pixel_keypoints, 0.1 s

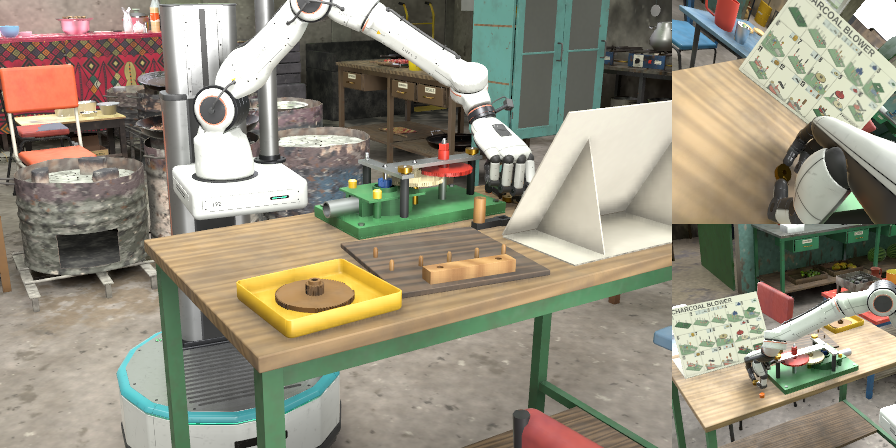R 392 -50 1717, 0 96 29, 49 25 -83, 12, tips 25 42 154, 25 89 156, 9 62 105, -14 57 94, -30 55 85. Base. Camera 440, -1 -96 -29

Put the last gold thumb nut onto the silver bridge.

R673390500666465497672469503t500505498i501493498m500499495r500500496l501500496 B500500500
